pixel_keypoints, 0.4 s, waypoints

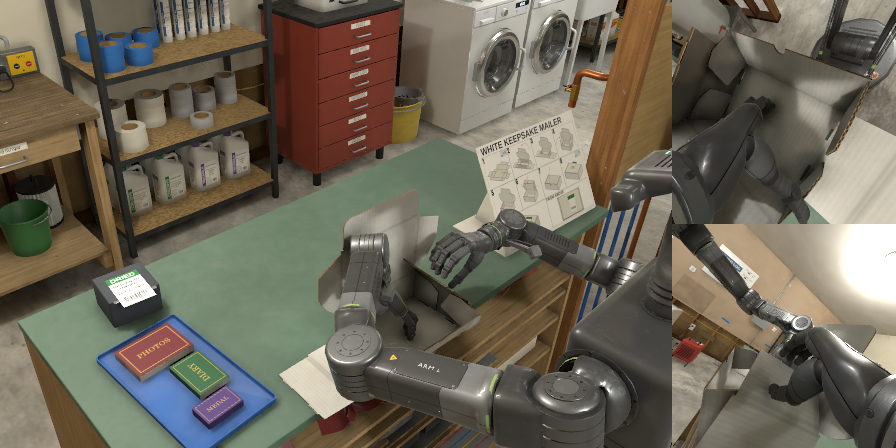R 248 118 1427, -63 77 -10, -45 -46 -76, 47, tips 15 15 124, 21 77 125, 4 78 125, -12 78 121, -27 79 109. L 86 243 1418, -40 81 42, -88 -22 -42, 96, tips 15 37 105, 21 -130 107, 4 -130 108, -13 -131 104, -31 -125 83. Base. Camera 1869, 1 -84 -54

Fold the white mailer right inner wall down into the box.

R632518483609590491606589516t502525493i499485497m500489498r500493500l500493500 L562606503516662502558674501t500498501i500500501m500500502r500500500l500500500 B500500500
